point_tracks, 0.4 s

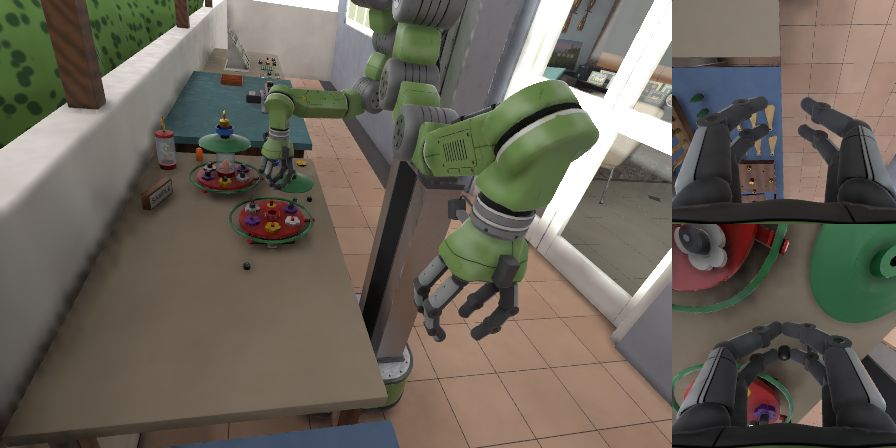R -191 -133 1169, -14 83 54, 79 -23 57, 0, tips 19 -8 144, 18 5 143, -18 14 146, -18 -14 146. L 153 125 476, -13 83 54, 98 3 20, 36, tips 18 26 146, 18 -26 146, -18 -26 146, -18 26 146. Base. Camera 611, 13 -83 -54
0: (277.3, 145.7, 1.104)
1: (272.4, 181.8, 1.163)
2: (278.0, 180.8, 1.174)
3: (0.019, -0.008, 0.144)
4: (0.018, 0.005, 0.143)
5: (-0.018, 0.014, 0.146)
6: (-0.018, -0.014, 0.146)
10: (485.6, 245.7, 0.411)
11: (472.2, 318.6, 0.482)
12: (432.9, 319.6, 0.471)
13: (0.018, 0.026, 0.146)
14: (0.018, -0.026, 0.146)
15: (-0.018, -0.026, 0.146)
16: (-0.018, 0.026, 0.146)
base: (0.000, 0.000, 0.000)

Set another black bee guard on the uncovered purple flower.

0: (272.7, 131.4, 1.029)
1: (267.8, 170.4, 1.090)
2: (274.2, 169.8, 1.099)
3: (0.019, -0.007, 0.143)
4: (0.018, 0.002, 0.142)
5: (-0.018, 0.002, 0.141)
6: (-0.018, -0.002, 0.141)
10: (485.8, 245.7, 0.411)
11: (472.5, 318.6, 0.482)
12: (432.9, 319.6, 0.471)
14: (0.018, -0.026, 0.147)
15: (-0.018, -0.026, 0.147)
16: (-0.018, 0.026, 0.147)
